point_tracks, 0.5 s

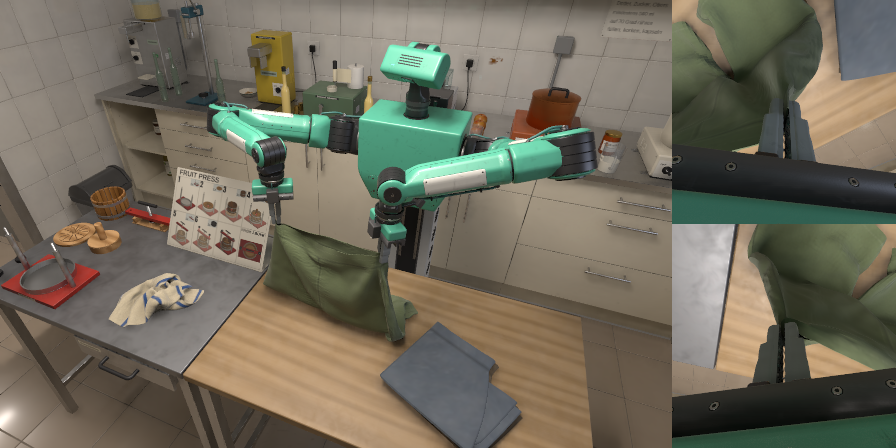R -174 -15 1200, 1 84 54, 99 -6 8, 3. L 120 85 1059, -5 82 57, 34 55 -76, 3. Camera 985, 0 -82 -58
0: (271.3, 181.0, 1.135)
1: (271.0, 218.2, 1.199)
2: (279.1, 217.7, 1.201)
10: (387.2, 217.2, 0.990)
11: (383.6, 258.7, 1.050)
12: (379.7, 253.2, 1.068)

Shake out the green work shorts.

0: (259.5, 215.2, 1.134)
1: (259.4, 250.5, 1.198)
2: (268.0, 250.3, 1.199)
10: (373.5, 257.2, 0.986)
11: (370.6, 296.3, 1.047)
12: (366.9, 291.1, 1.061)
